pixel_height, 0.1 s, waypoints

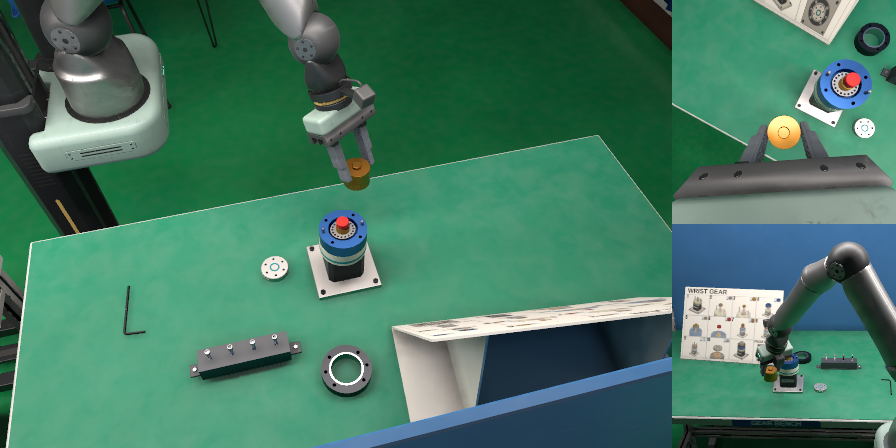R 24 690 655, 29 92 -28, -70 0 -71, 45. Camera 827, -1 79 61, 100 2 0

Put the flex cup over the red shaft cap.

R350172166500502500490
